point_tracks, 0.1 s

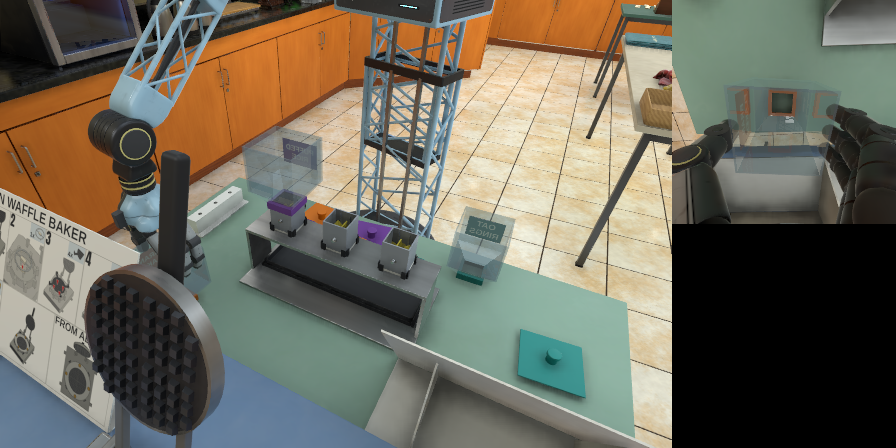R -370 69 855, -1 79 62, 84 34 -42, 115, tips 0 -74 176, 30 64 178, 0 64 178, -30 64 178. Camera 732, 2 -79 -61
0: (147.3, 210.2, 0.782)
1: (142.9, 243.9, 0.884)
2: (184.2, 267.5, 0.827)
3: (0.000, -0.074, 0.176)
4: (0.030, 0.064, 0.178)
5: (0.000, 0.064, 0.178)
6: (-0.030, 0.064, 0.178)

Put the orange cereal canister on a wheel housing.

0: (143.0, 197.6, 0.763)
1: (141.4, 234.7, 0.863)
2: (178.4, 255.7, 0.812)
3: (0.000, -0.051, 0.177)
4: (0.030, 0.048, 0.178)
5: (0.000, 0.050, 0.178)
6: (-0.030, 0.048, 0.178)
